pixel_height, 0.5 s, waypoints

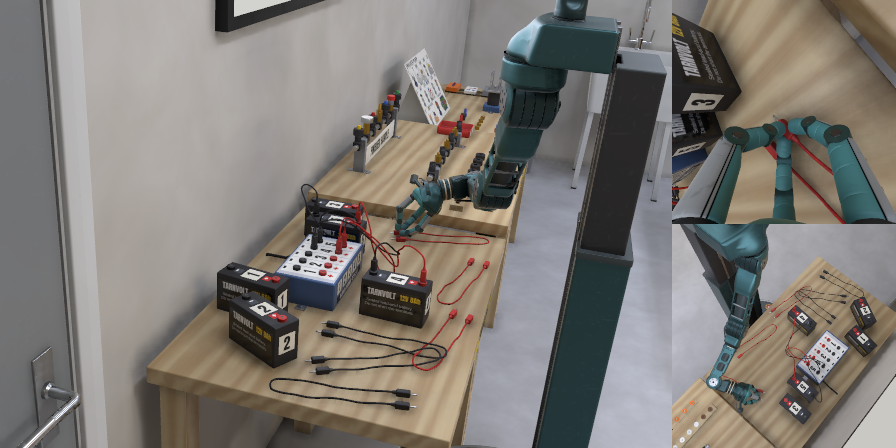R 241 865 2027, -60 80 -3, 80 60 5, 8, tips 0 -7 151, 13 7 152, -13 7 152. Base. Camera 888, 3 39 92, 100 -6 0

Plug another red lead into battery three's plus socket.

R401221042500500500492t500504498i486494493m513494493 B500500500
